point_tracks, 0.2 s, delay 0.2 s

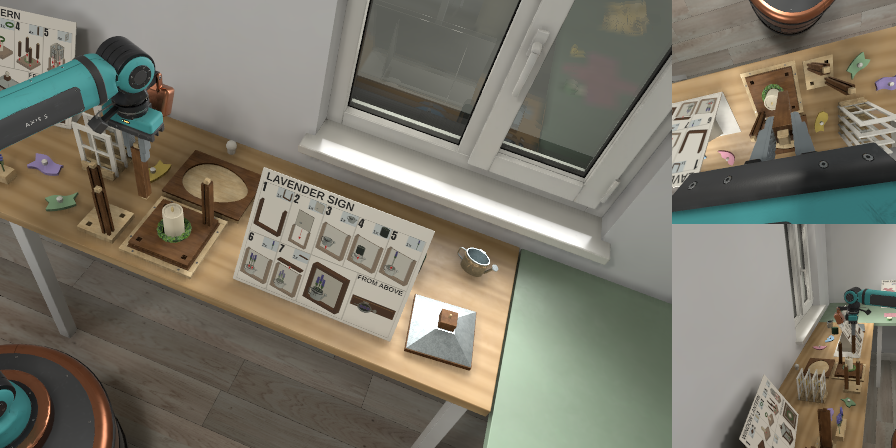R -426 -154 1207, -16 63 76, -93 -36 10, 21. Base. Camera 1953, 15 -63 -76
0: (130.9, 108.2, 1.116)
1: (146.0, 155.1, 1.205)
2: (129.0, 148.5, 1.209)
base: (0.000, 0.000, 0.000)

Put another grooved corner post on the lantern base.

0: (169.2, 144.8, 1.115)
1: (177.4, 187.5, 1.205)
2: (169.0, 184.3, 1.207)
